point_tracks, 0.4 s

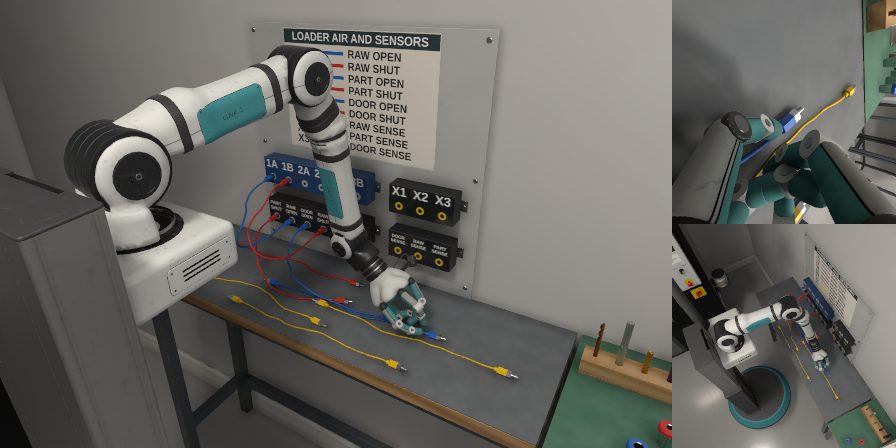R 194 229 1142, 65 76 -4, -30 21 -93, 24, tips 0 -16 146, -14 4 120, 15 22 108, -10 14 147, 20 7 92. Base. Camera 1646, -4 -89 -46
0: (385.8, 283.0, 1.147)
1: (421.5, 319.6, 1.163)
2: (418.8, 327.2, 1.122)
3: (0.000, -0.016, 0.146)
4: (-0.014, 0.004, 0.120)
5: (0.015, 0.022, 0.108)
6: (-0.010, 0.014, 0.147)
7: (0.020, 0.007, 0.092)
base: (0.000, 0.000, 0.000)

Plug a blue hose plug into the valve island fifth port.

0: (386.4, 283.7, 1.147)
1: (422.0, 320.6, 1.161)
2: (419.5, 327.6, 1.123)
3: (0.000, -0.014, 0.145)
4: (-0.015, 0.005, 0.118)
5: (0.016, 0.022, 0.108)
6: (-0.008, 0.012, 0.147)
7: (0.020, 0.007, 0.093)
